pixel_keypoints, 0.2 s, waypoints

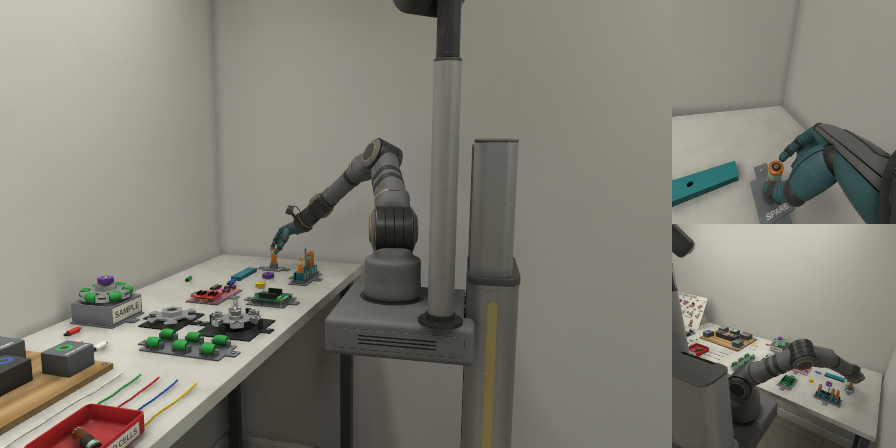R -195 81 1792, -52 85 -10, -40 -14 91, 19, tips 12 18 104, 13 61 105, 6 36 62. Base. Camera 436, 0 -99 -16

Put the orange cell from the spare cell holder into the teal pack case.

R458489500t500501500i500499500m500500500 B500500500
